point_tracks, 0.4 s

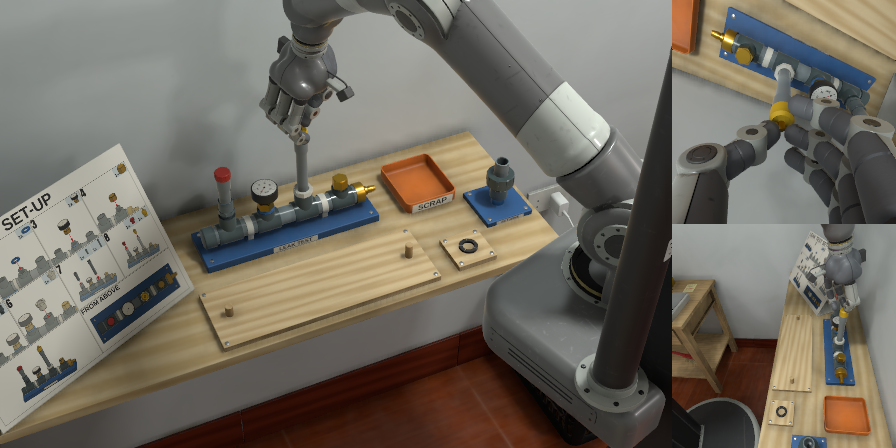R -67 -183 1879, -12 61 78, -71 49 -50, 3, tips 0 -16 176, 30 12 178, 0 11 176, -30 12 178. Base. Camera 1395, -1 -73 -68
0: (304.3, 70.9, 1.786)
1: (302.1, 116.9, 1.885)
2: (292.6, 122.6, 1.874)
3: (0.000, -0.016, 0.176)
4: (0.030, 0.012, 0.178)
5: (0.000, 0.011, 0.176)
6: (-0.030, 0.012, 0.178)
base: (0.000, 0.000, 0.000)

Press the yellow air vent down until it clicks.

0: (304.3, 81.3, 1.801)
1: (303.3, 126.4, 1.901)
2: (292.9, 132.9, 1.888)
3: (0.000, -0.014, 0.175)
4: (0.030, 0.013, 0.178)
5: (0.000, 0.014, 0.179)
6: (-0.030, 0.011, 0.178)
